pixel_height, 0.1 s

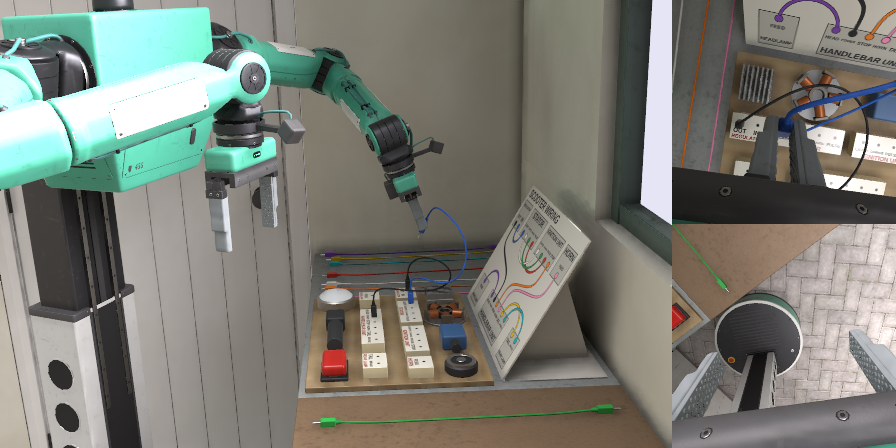R -137 295 1028, 0 100 0, -43 0 -90, 110. L 162 472 1630, 33 94 0, -1 1 -100, 11. Base. Camera 671, -1 27 96, 100 5 0

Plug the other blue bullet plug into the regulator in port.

R247229376 L411238158500500478489 B500500500
